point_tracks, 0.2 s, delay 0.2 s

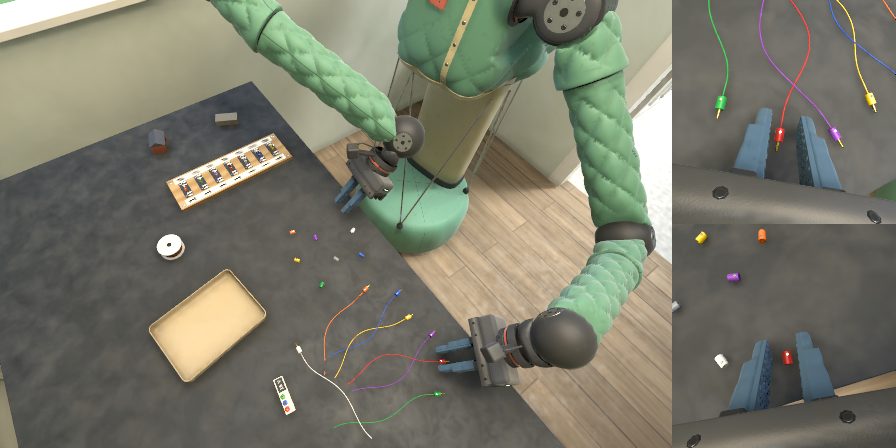R 18 -49 861, -59 64 49, -46 -77 44, 22. L 206 255 685, -68 39 63, -2 -86 51, 22. Camera 742, 3 -51 -86
0: (375.4, 166.3, 0.802)
1: (347.0, 209.2, 0.852)
2: (338.6, 196.0, 0.871)
10: (505.7, 347.0, 0.610)
11: (442.0, 346.3, 0.696)
12: (445.9, 369.9, 0.674)

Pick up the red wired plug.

0: (373.3, 170.7, 0.813)
1: (345.6, 213.0, 0.862)
2: (337.2, 199.9, 0.881)
10: (501.3, 349.0, 0.621)
11: (439.4, 349.1, 0.706)
12: (442.7, 370.2, 0.686)
